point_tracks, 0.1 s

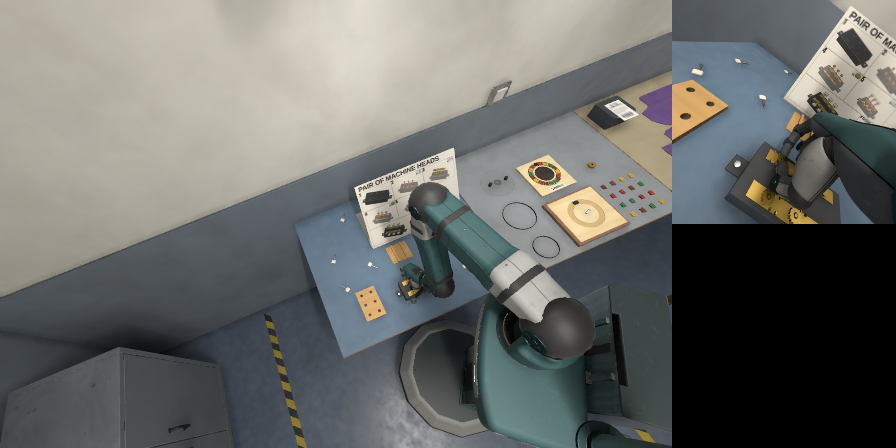R 280 225 1187, 0 55 84, -35 -78 51, 2, tips 17 35 105, 21 58 108, 7 45 63. Base. Camera 1205, -13 -48 -87
0: (413.4, 267.6, 1.087)
1: (408.2, 283.2, 1.181)
2: (405.5, 278.3, 1.193)
3: (0.017, 0.035, 0.105)
4: (0.021, 0.058, 0.108)
5: (0.007, 0.045, 0.063)
base: (0.000, 0.000, 0.000)

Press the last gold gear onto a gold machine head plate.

0: (413.3, 268.0, 1.094)
1: (408.2, 283.4, 1.189)
2: (405.7, 279.0, 1.199)
3: (0.020, 0.046, 0.100)
4: (0.021, 0.045, 0.102)
base: (0.000, 0.000, 0.001)
